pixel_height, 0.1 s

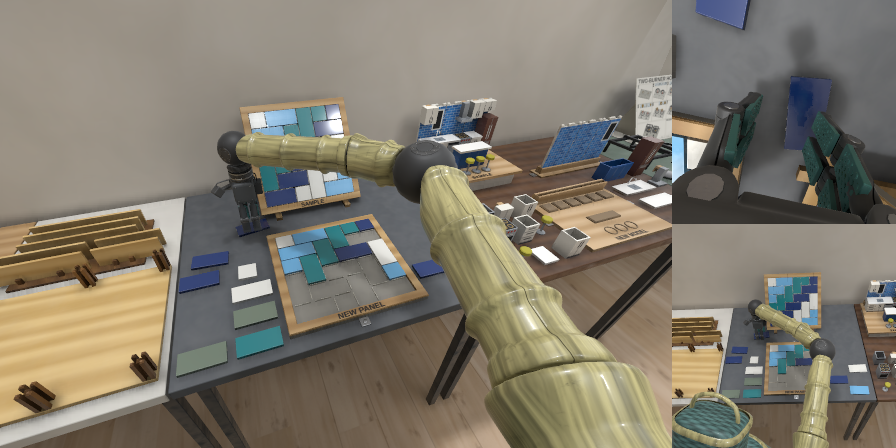R -257 566 722, 0 100 -1, -26 1 97, 56. Base. Camera 623, 0 63 78, 100 0 0

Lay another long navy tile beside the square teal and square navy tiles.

R250217049501483500500 B500500500
